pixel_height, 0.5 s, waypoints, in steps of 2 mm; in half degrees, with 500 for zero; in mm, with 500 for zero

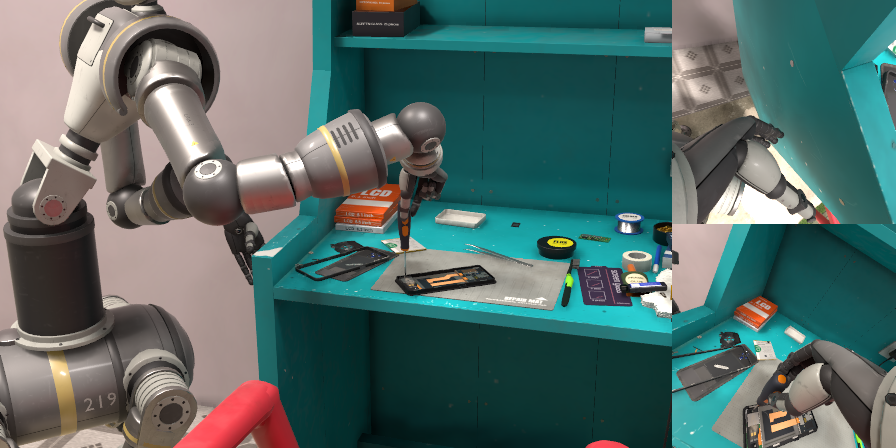R 100 530 1541, -21 97 11, 37 -3 93, 14, tips 13 24 105, 21 52 106, 6 50 105, -9 37 47, -18 35 43. L -156 680 1697, 25 41 -88, -31 -83 -47, 81, tips 13 10 103, 18 -89 104, 3 -89 105, -11 -90 102, -24 -88 86. Camera 1407, -1 34 94, 100 3 0

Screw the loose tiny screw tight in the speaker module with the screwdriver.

R406210438500501500486t502511497i497490496m500500500r500500500l500500500 L260264363
